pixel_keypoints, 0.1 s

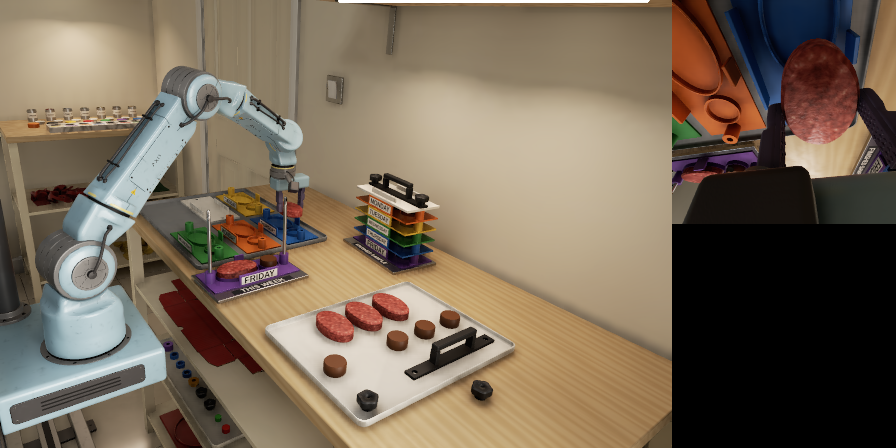R -151 -47 1400, -7 93 35, 80 -16 58, 57. Base. Camera 546, 6 -93 -36

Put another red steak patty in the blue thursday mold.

R439413523427476525447472520
